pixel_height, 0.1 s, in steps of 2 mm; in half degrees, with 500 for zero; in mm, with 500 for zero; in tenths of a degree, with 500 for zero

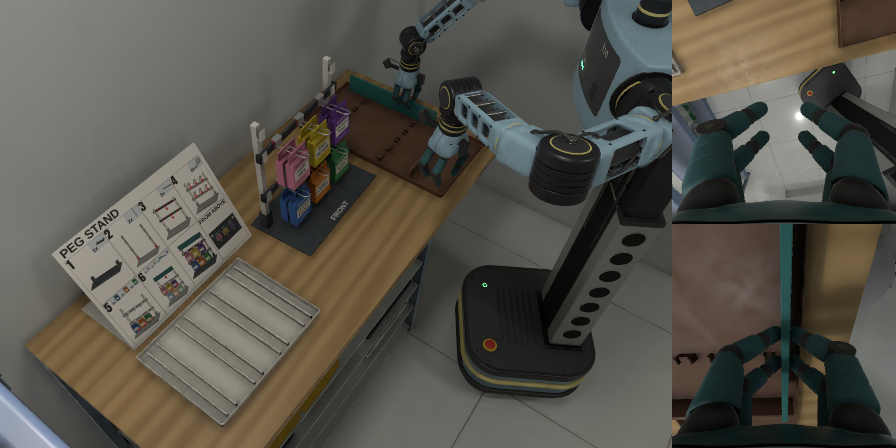R 224 1173 1462, 0 100 1, 59 -1 81, 2, tips 19 -8 130, 19 11 130, -19 10 130, -19 -8 130. L 241 936 919, -3 100 3, 77 1 64, 33, tips 19 25 131, 19 -25 131, -19 -25 131, -19 25 132. Base. Camera 2015, 0 77 63, 100 0 0

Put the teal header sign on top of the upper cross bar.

R405093436500501500498t500512495i500482491m500481491r500517491 L440171540500500500501t500500500i500500500m500500500r500500500 B500500500
